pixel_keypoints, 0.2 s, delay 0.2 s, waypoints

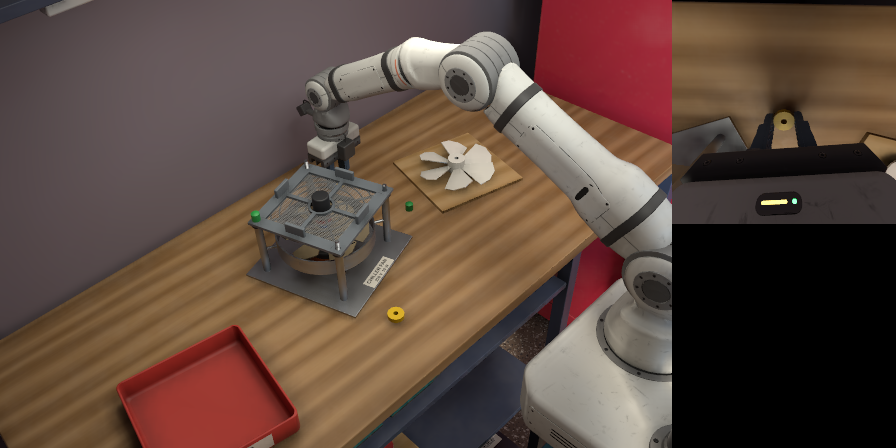R 4 -95 1487, 9 74 67, 68 -54 50, 28. Camera 941, -9 -74 -66

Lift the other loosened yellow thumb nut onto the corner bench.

R496369503491448501511426505
